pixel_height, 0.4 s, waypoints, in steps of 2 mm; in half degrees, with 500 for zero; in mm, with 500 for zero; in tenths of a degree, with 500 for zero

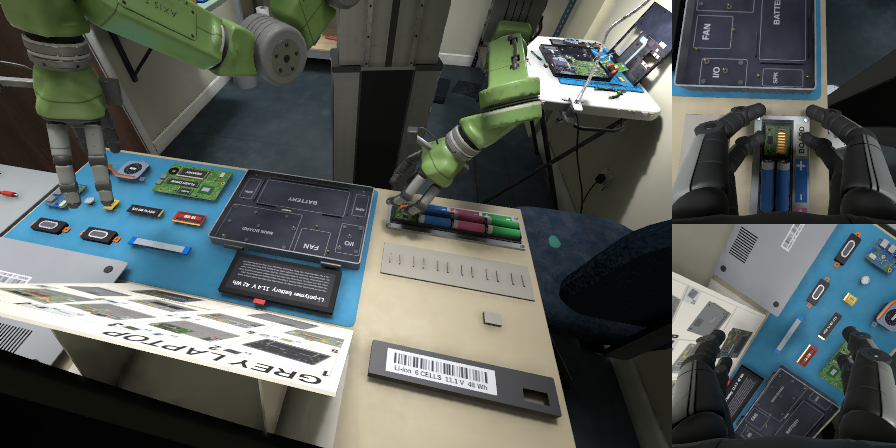R -363 309 369, -20 96 -18, -39 9 92, 126, tips 18 -74 147, 18 74 147, -18 74 147, -18 -74 147. L 138 457 468, -51 86 10, 20 0 98, 44, tips 18 31 146, 18 -28 147, -18 -30 147, -18 30 146. Base. Camera 1337, 0 76 64, 100 -1 0

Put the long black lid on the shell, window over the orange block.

R095168514500500500500i500500500 L399194440500500500582t500543501i500454500m500455500r500545500 B500500500
